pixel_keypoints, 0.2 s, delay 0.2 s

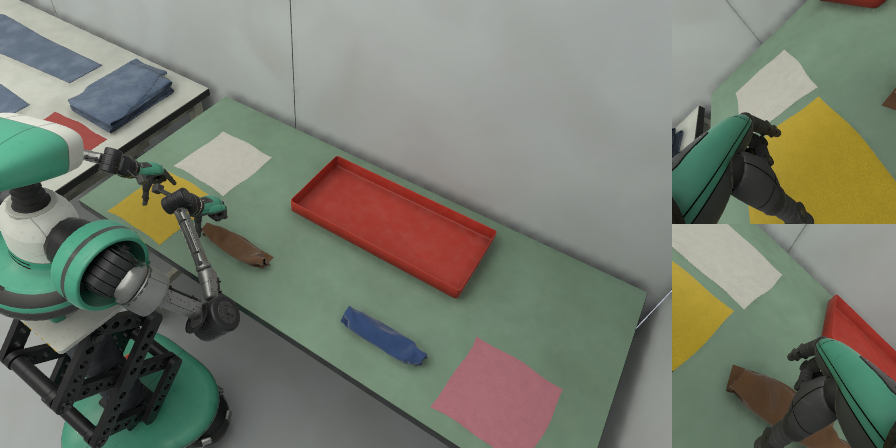R -381 -5 1560, -2 65 76, 55 -63 56, 72, tips 15 -12 123, 15 106 124, 7 43 74, -10 41 67, -22 39 60. L -568 -103 1639, -2 66 75, -61 58 -54, 72, tips 15 12 123, 16 -105 124, 7 -44 75, -10 -40 66, -22 -39 60. Base. Camera 1274, 3 -65 -76

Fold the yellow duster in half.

R369455500366508501385483498t500500500i500499500m500500501r500500500l500500501 L315409500314462502334440498t500500500i500500500m500501500r500500500l501500500 B509596501
